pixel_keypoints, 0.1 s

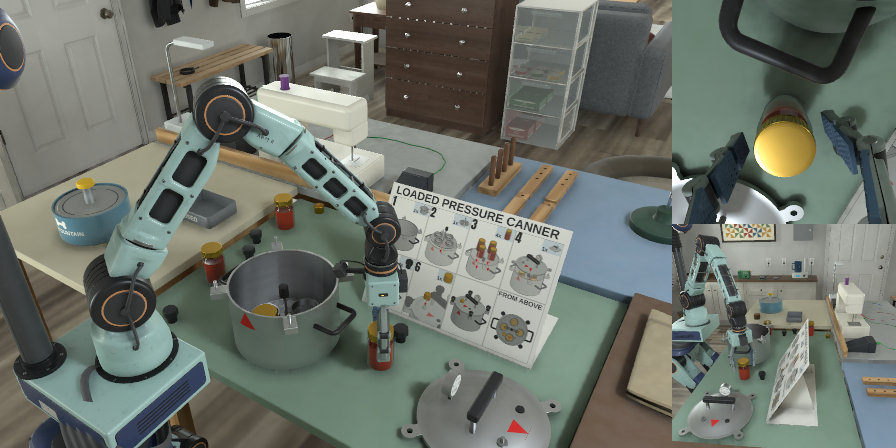R 94 238 1233, 4 85 53, -3 -53 85, 84. Base. Camera 1692, -4 -85 -53

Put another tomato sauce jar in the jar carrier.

R544600500545683513542652487 B500500500
